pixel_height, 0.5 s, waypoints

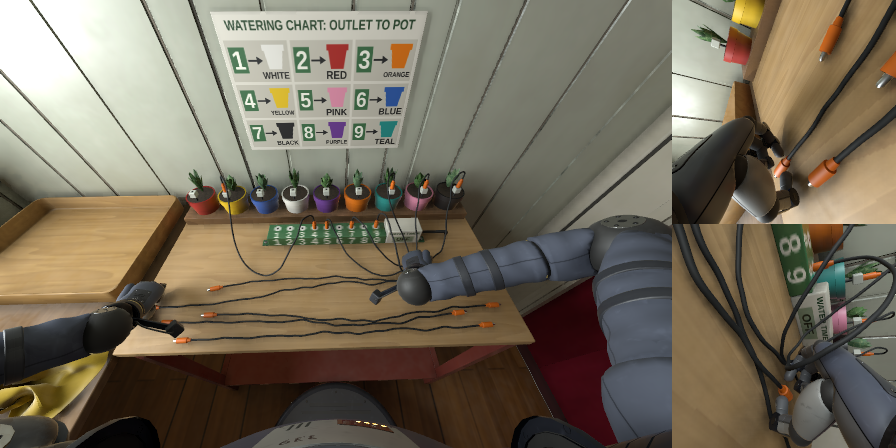R 252 592 332, 58 81 8, -11 -2 99, 10, tips 17 29 106, 18 65 108, 6 44 74, -10 40 66, -22 39 59. L -487 593 233, -47 88 1, 2 2 -100, 10, tips 17 -29 106, 17 -65 108, 7 -43 74, -10 -41 66, -22 -39 60. Base. Head 0 48. Camera 592, 0 74 67, 100 0 0

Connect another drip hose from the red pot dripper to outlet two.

R420274000499500500492t501505500i501494500m500500500l500500499 L153308000499500500493t500496500i500507501m500500500r500500499l501500499 B500500500
